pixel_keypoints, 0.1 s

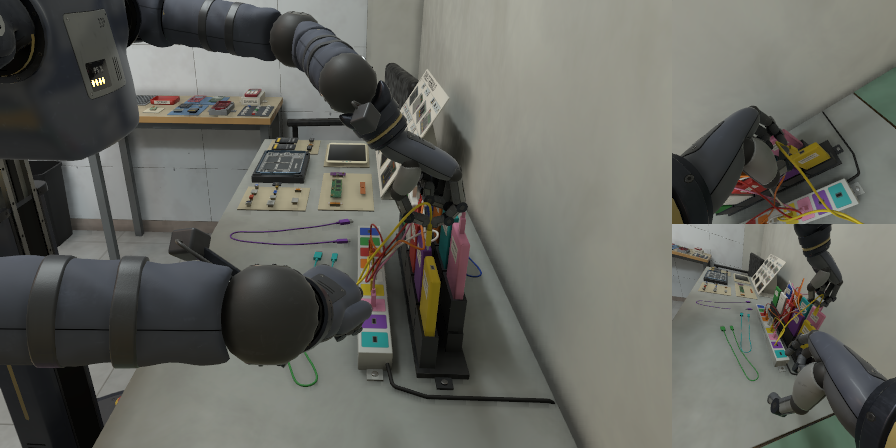R -33 121 584, -17 63 76, 58 -56 59, 44, tips 15 7 120, 15 87 121, 6 44 74, -10 40 66, -21 39 59. L 129 5 699, 5 92 38, -100 4 5, 0, tips 17 -38 107, 19 -52 109, 7 -45 63, -10 -43 56, -22 -42 51. Base. Camera 1265, 1 -90 -44

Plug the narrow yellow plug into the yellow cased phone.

R457575426440719417472658424t500500500m500500499r500500500l500500500 L601390506592518505607517506t504475482i506523480m500500500r500500500l500500500 B500500500
